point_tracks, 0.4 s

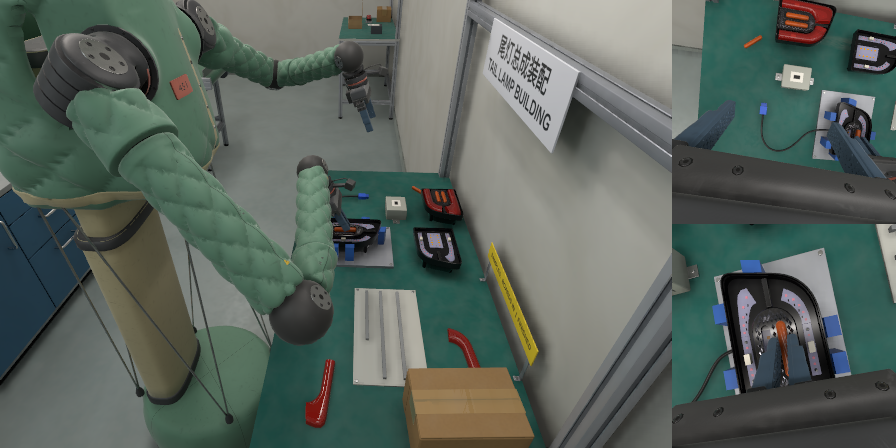R 30 3 1234, 46 73 51, -5 59 -81, 10. L 112 -335 1310, 35 79 50, -14 58 -80, 110. Base. Camera 1616, 0 -81 -58
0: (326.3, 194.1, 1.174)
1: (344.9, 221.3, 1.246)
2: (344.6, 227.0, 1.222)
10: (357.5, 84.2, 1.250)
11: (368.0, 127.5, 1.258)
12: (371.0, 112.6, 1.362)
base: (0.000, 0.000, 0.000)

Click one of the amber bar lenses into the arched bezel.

0: (326.4, 196.3, 1.178)
1: (344.9, 224.3, 1.247)
2: (344.7, 228.2, 1.231)
10: (357.5, 84.2, 1.249)
11: (368.0, 127.5, 1.257)
12: (371.0, 112.6, 1.362)
